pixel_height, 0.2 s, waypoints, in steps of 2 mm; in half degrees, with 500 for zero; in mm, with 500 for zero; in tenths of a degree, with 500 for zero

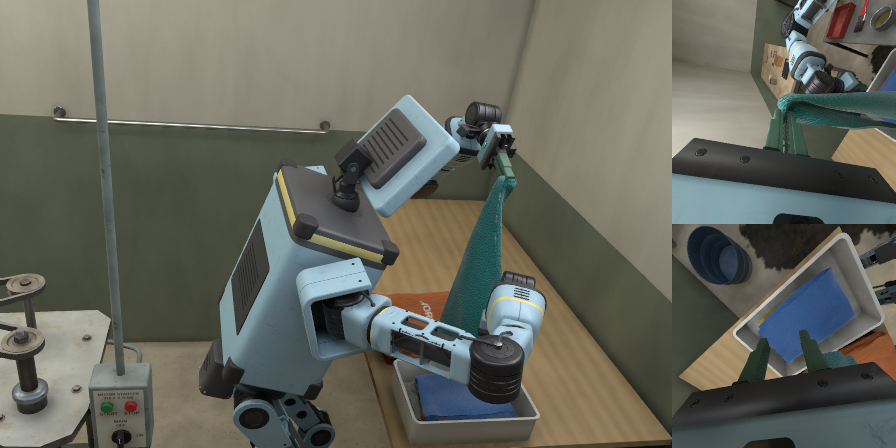R 483 951 1153, -1 100 -1, -95 -1 30, 42. L 463 551 1335, 17 38 -91, -7 93 37, 4. Base. Camera 1981, 5 47 88, 99 -11 0

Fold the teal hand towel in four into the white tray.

R494359515 L506175715500500500496 B504526500
